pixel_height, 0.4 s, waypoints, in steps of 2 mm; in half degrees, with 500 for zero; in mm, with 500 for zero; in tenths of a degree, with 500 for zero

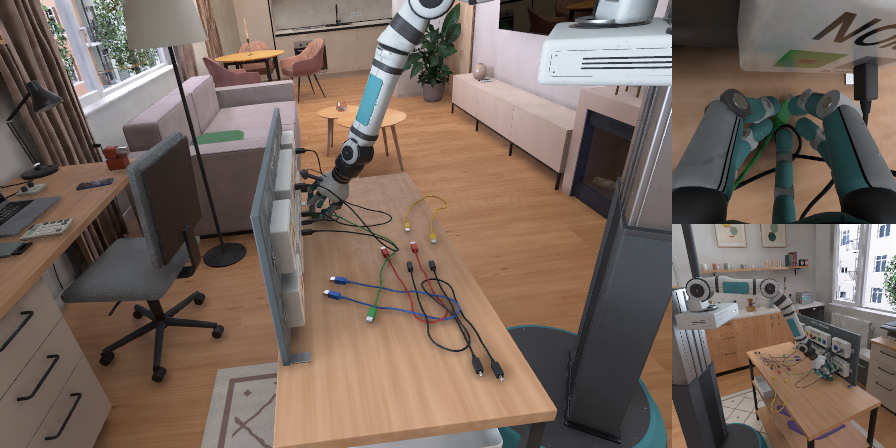R -107 570 1136, -53 79 30, 68 18 71, 25, tips 0 -20 147, 19 -6 146, 12 17 147, -12 17 146, -20 -6 147. Base. Camera 1410, -4 48 87, 100 9 0

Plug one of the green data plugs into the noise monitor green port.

R318210416500500501487t500507499i493502499m496494499r504494499l508503499 B500500500
